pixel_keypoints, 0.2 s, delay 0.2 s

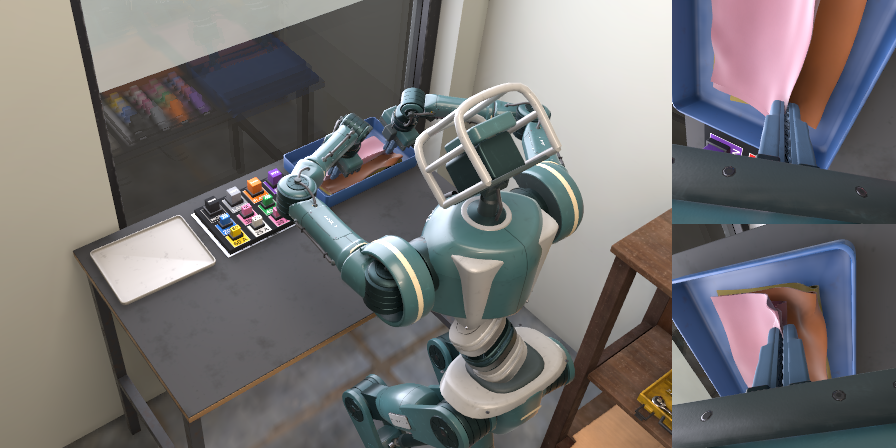R 146 -211 2271, -24 47 85, 55 78 -28, 2. L -7 -136 2184, -24 47 85, 55 79 -28, 2. Base. Camera 1493, 3 -71 -70

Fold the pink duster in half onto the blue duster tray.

R566354502553392500556398501 L509393502501436501498430501 B500500500
